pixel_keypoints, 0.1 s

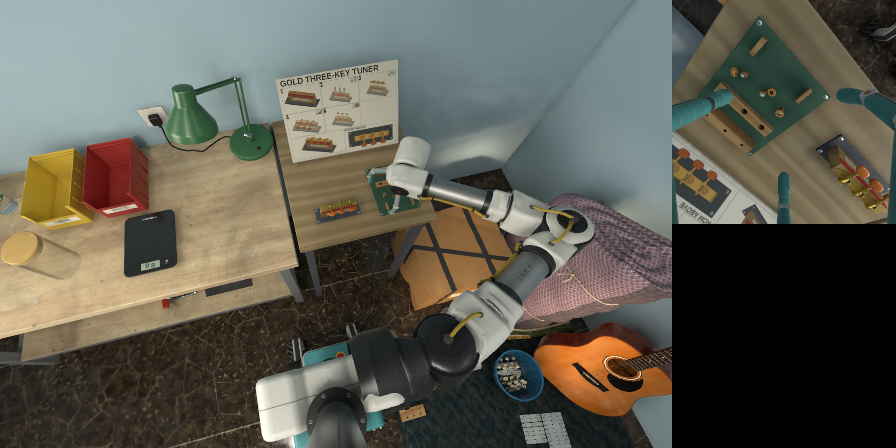R 182 -112 1105, -3 20 98, -86 49 -13, 129, tips 0 -70 200, 62 36 200, -62 36 200. Base. Camera 1052, 0 -41 -91

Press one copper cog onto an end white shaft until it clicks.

R558429513568438510535461512t500511500i491494500m509495500 B500500500
